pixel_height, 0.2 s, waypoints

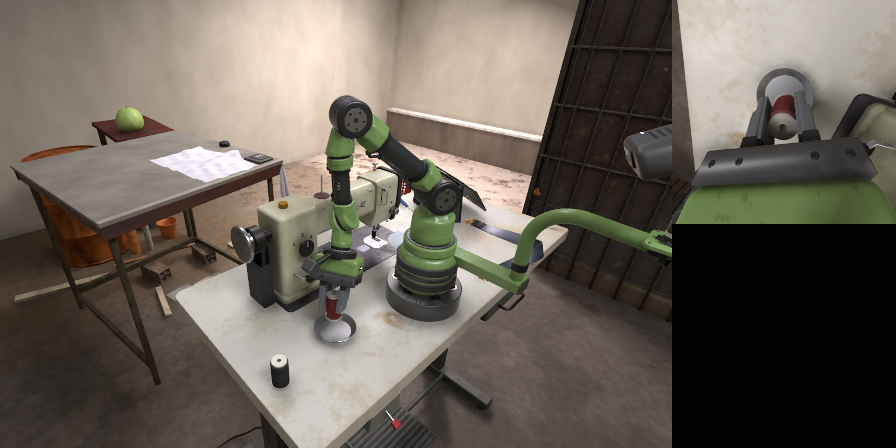R -2 513 607, -12 93 -34, -92 2 38, 26. Camera 589, 0 47 88, 100 -1 0

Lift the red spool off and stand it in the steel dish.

R333309061500497501474
